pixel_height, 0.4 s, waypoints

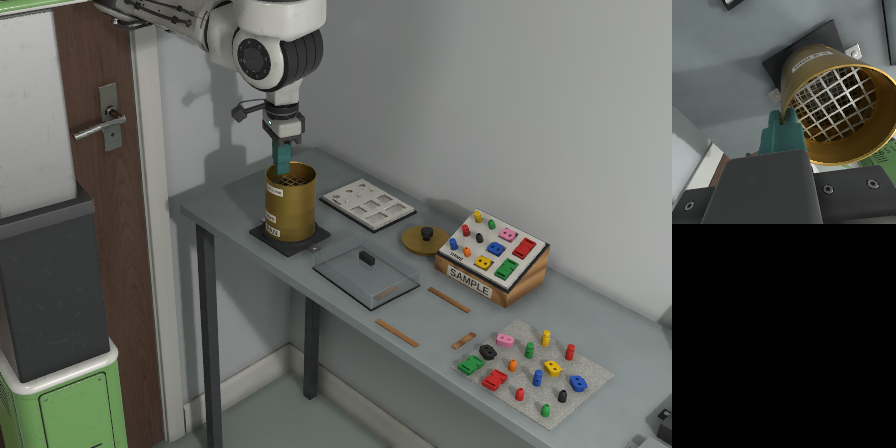R -79 936 1676, 0 100 0, 43 0 -90, 3. Base. Camera 1076, 2 54 84, 100 -4 0

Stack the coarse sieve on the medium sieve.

R280166140500500500539 B500500500
